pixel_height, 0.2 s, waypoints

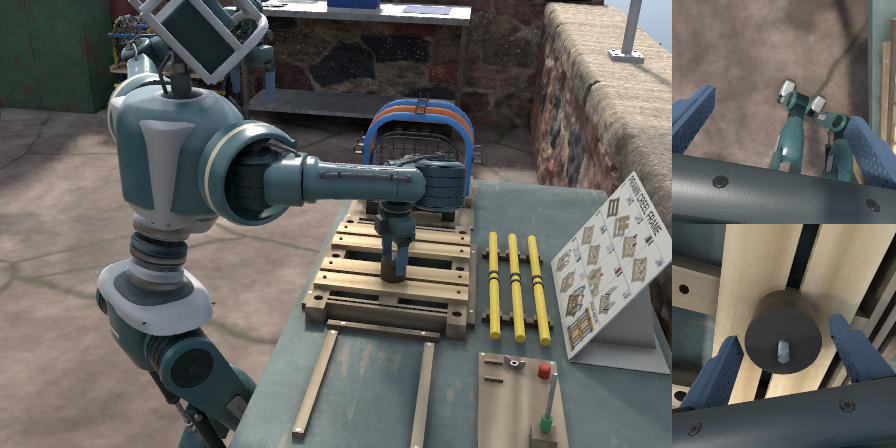R 142 739 1366, 0 100 0, 31 0 -95, 74. L -210 468 1789, 0 100 -1, 80 -1 -61, 110. Base. Camera 826, 1 43 90, 100 -2 0

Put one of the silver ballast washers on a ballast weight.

R394247123500500500500 L252090359 B500500500
